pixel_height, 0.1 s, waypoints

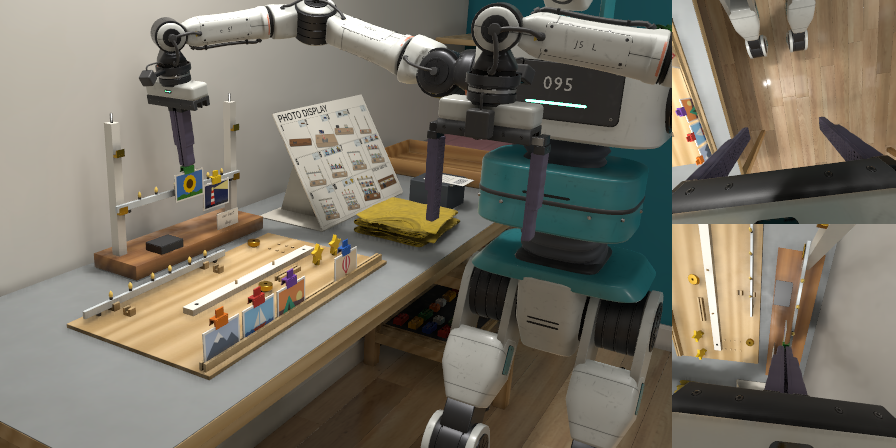R -302 371 1523, 8 99 13, -84 0 54, 2. L 208 311 974, 0 100 0, 85 0 -53, 128. Base. Camera 574, 1 31 95, 100 -3 0

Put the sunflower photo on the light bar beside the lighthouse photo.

R185166185500500500498 L478220262 B500500500
